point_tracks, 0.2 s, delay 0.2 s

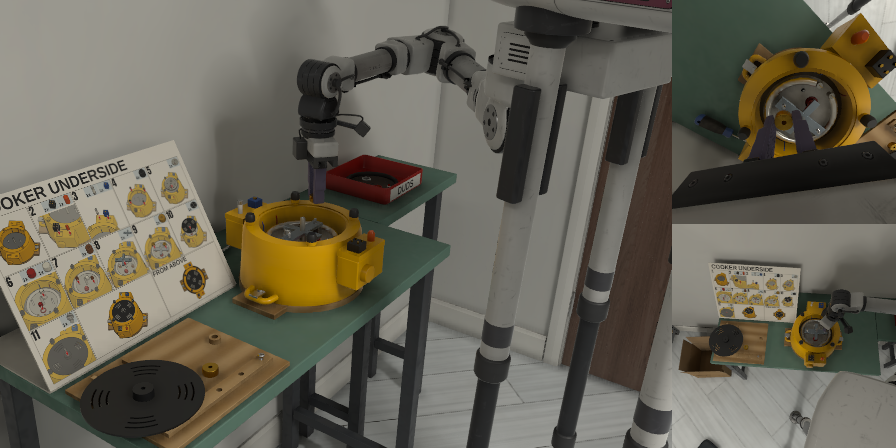R -38 -58 1396, -4 91 41, 30 40 -86, 24. Base. Camera 1447, 4 -91 -41
0: (316.9, 133.3, 1.347)
1: (312.1, 189.0, 1.415)
2: (318.4, 197.2, 1.378)
base: (0.000, 0.000, 0.000)

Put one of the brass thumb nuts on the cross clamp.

0: (316.5, 143.4, 1.356)
1: (312.9, 200.6, 1.413)
2: (316.5, 204.4, 1.396)
